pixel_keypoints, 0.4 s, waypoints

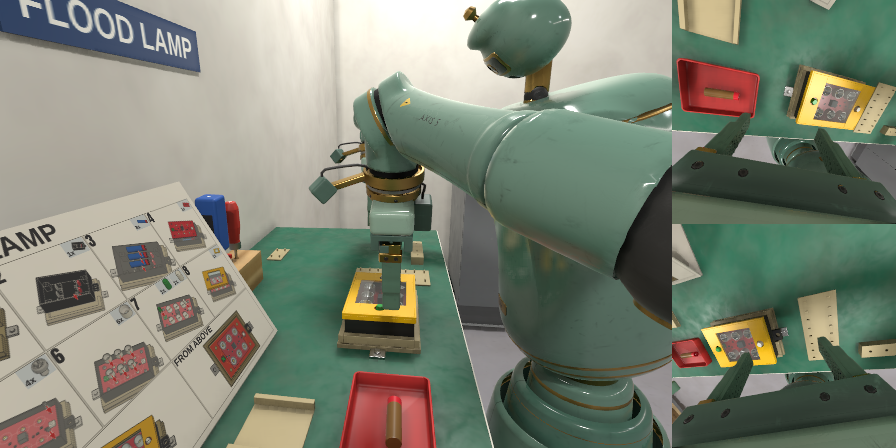R 81 -11 782, 0 100 7, 18 -6 98, 90. L 76 69 503, 6 88 47, 17 -47 86, 90. Base. Camera 1137, -3 -96 -27

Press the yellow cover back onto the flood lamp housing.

done
